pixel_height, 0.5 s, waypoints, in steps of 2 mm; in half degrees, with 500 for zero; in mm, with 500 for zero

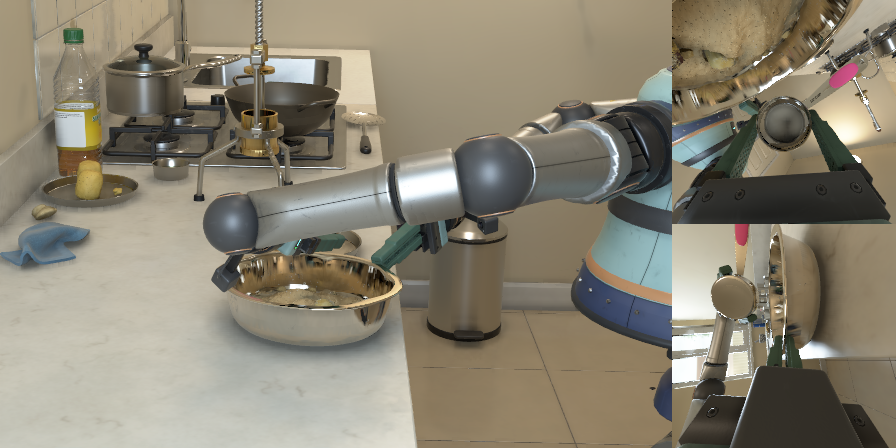R 72 507 1380, -57 23 -79, 20 97 15, 4. L -22 445 1347, 37 29 88, -79 -40 46, 69. Camera 1474, 1 31 95, 100 -2 0

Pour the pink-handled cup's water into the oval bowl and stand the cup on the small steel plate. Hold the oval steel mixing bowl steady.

R381260484500500499496 L312224514500500500491
